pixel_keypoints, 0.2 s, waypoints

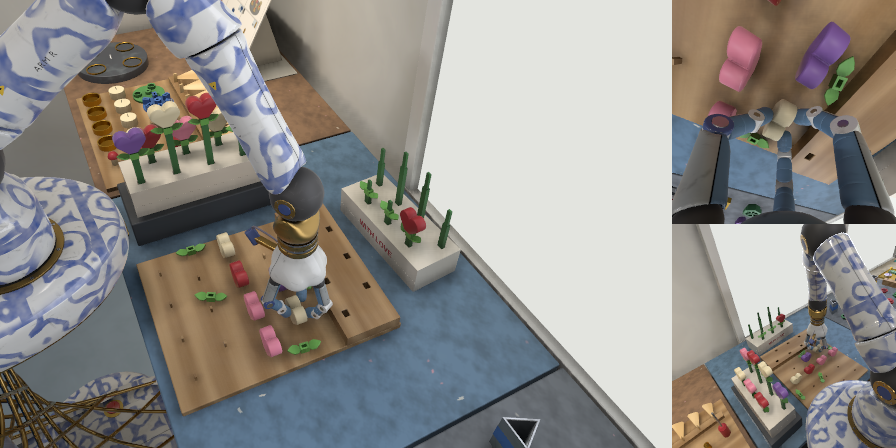R -61 136 913, -3 71 71, 90 -29 33, 25, tips 0 -22 146, 17 10 145, -17 10 145. Base. Camera 792, 4 -70 -71

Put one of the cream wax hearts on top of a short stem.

R462549500454625503471615497t500504499i498498499m501498500 B500500500
